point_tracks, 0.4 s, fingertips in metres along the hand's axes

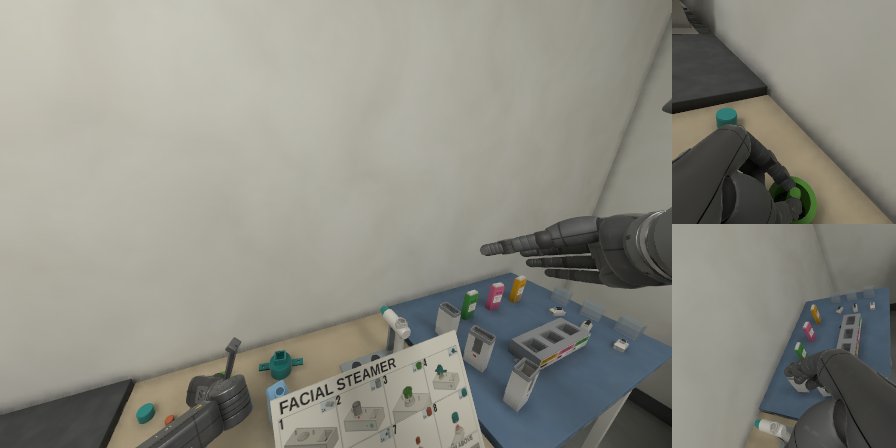R 251 33 321, -50 22 83, 86 0 52, 96, tips 15 -12 123, 21 106 124, 4 106 125, -13 107 122, -28 104 102. L -333 438 630, -7 45 89, 100 -2 9, 1, tips 15 -34 124, 17 -56 126, 6 -45 63, -10 -42 56, -22 -42 51. Base. Head -20 16. Camera 664, 1 -95 -32
0: (651.5, 229.3, 0.220)
1: (490.3, 248.6, 0.291)
2: (527.3, 244.2, 0.351)
3 thumb: (0.015, -0.012, 0.123)
4 index: (0.021, 0.106, 0.124)
5 middle: (0.004, 0.106, 0.125)
6 ring: (-0.013, 0.107, 0.122)
7 little: (-0.028, 0.104, 0.102)
10: (196.1, 387.6, 0.523)
11: (220.5, 378.3, 0.631)
12: (212.8, 378.9, 0.629)
13 thumb: (0.015, -0.034, 0.124)
14 index: (0.017, -0.056, 0.126)
15 middle: (0.006, -0.045, 0.063)
16 ring: (-0.010, -0.042, 0.056)
17 little: (-0.022, -0.042, 0.051)
base: (0.000, 0.000, 0.000)
head: (-0.350, 0.284)

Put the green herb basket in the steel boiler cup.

0: (650.9, 229.2, 0.221)
1: (490.1, 248.6, 0.291)
2: (527.1, 244.2, 0.351)
10: (175.4, 382.9, 0.465)
11: (209.9, 374.4, 0.572)
12: (202.3, 374.1, 0.573)
13 thumb: (0.017, -0.049, 0.119)
14 index: (0.019, -0.040, 0.120)
16 ring: (-0.011, -0.042, 0.056)
17 little: (-0.021, -0.042, 0.051)
